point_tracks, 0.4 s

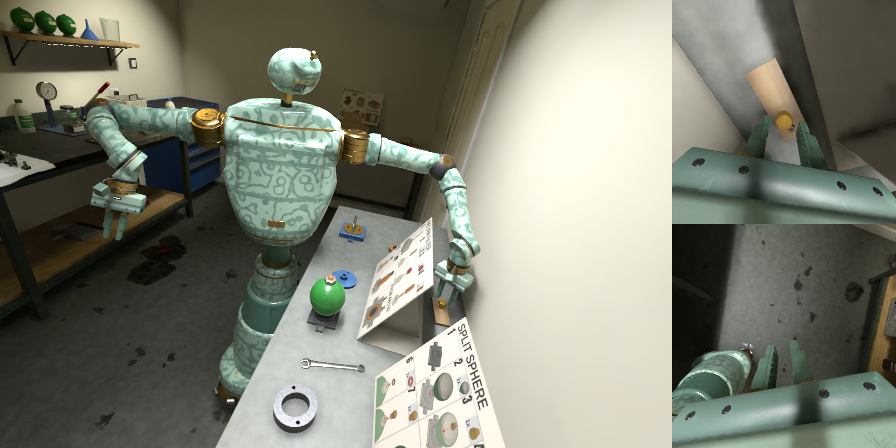R -606 27 860, -29 94 16, -91 -23 -34, 19. L 375 256 1090, -14 87 47, -65 -44 62, 36. Base. Camera 733, 14 -87 -47
0: (120.3, 190.8, 0.840)
1: (120.5, 234.6, 0.866)
2: (104.0, 231.5, 0.853)
10: (454.7, 269.2, 1.034)
11: (436.8, 292.5, 1.107)
12: (450.8, 301.9, 1.073)
base: (0.000, 0.000, 0.000)

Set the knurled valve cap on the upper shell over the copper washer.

0: (120.3, 190.8, 0.840)
1: (120.4, 234.6, 0.866)
2: (104.0, 231.5, 0.853)
10: (453.0, 273.1, 1.042)
11: (435.4, 296.1, 1.116)
12: (449.3, 305.5, 1.081)
base: (0.000, 0.000, -0.001)
